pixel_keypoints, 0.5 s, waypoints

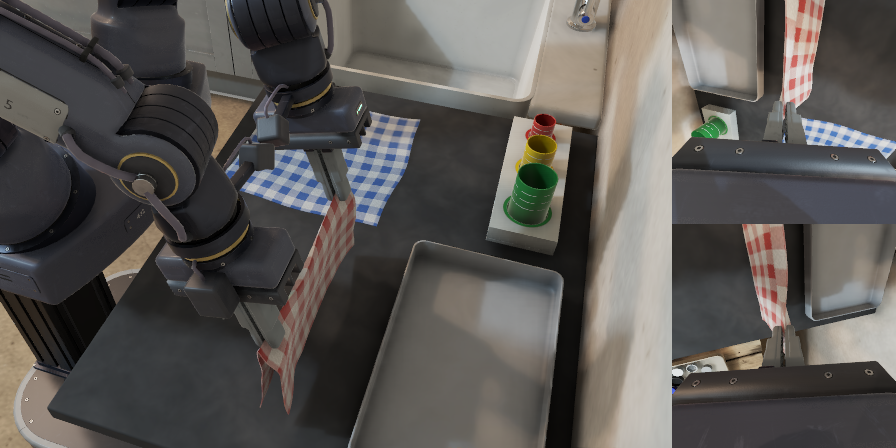R -65 102 623, 27 71 64, 91 3 -42, 2. L 1 -42 756, 27 72 64, -91 -3 42, 3. Base. Camera 676, 0 -68 -73

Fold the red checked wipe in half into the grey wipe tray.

R492574480549703460566703458 L557347486593476472616469464 B500500500
